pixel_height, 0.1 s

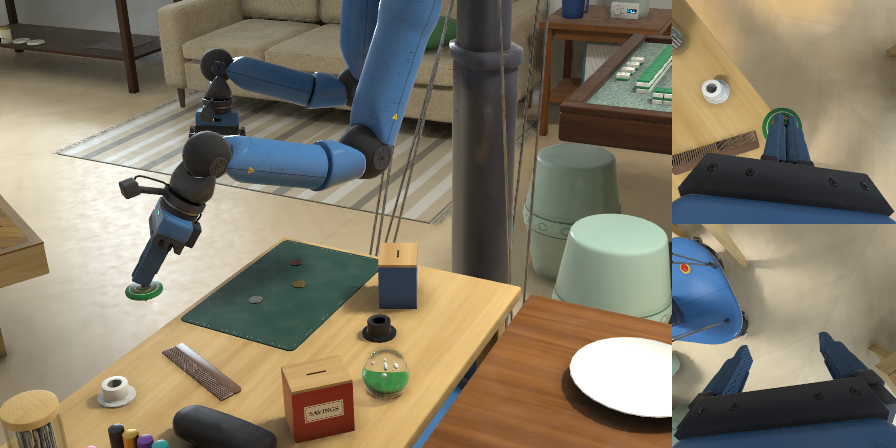R -304 711 1883, -9 99 -10, -99 -9 -6, 94. L -338 650 1236, -53 84 -12, -23 0 97, 6. Base. Camera 768, -2 42 91, 100 5 0

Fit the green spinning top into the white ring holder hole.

R217163058 L137282118500497500494 B500500500
